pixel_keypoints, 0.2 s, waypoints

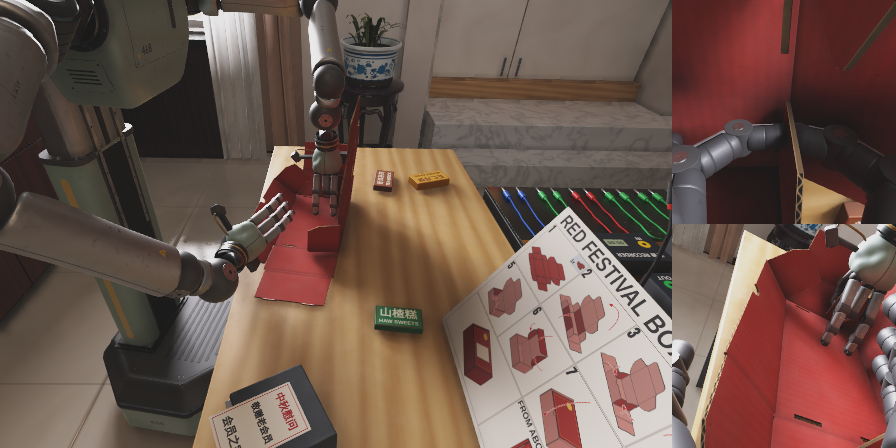R -174 -11 881, 15 -47 87, 86 -37 -35, 126, tips 0 -72 145, 23 71 147, 0 71 147, -23 71 147. L -18 -86 1091, 3 77 64, 16 -64 76, 0, tips 0 11 128, 23 -82 143, 0 -5 130, -23 -80 145. Base. Camera 586, 3 -81 -58

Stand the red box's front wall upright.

R410531512407515513451471513t500501500i500500500m500500500r500500500 L488406503491455508490462509t500491494i500504502m500516489r500500500 B500500499
